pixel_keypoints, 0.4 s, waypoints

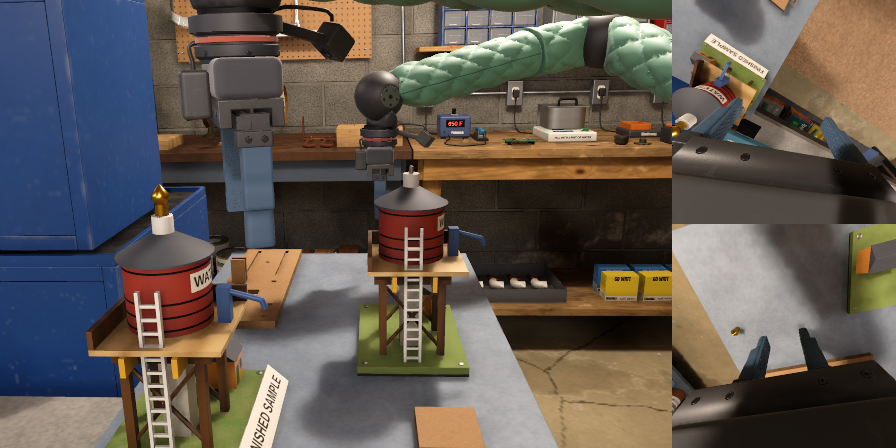R 83 -27 1153, 3 97 25, -5 25 -97, 42. L -72 -10 501, 2 97 26, 28 24 -93, 110. Base. Camera 416, -2 -97 -26

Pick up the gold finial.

R533434621535512616534524621 L402252498 B500500500
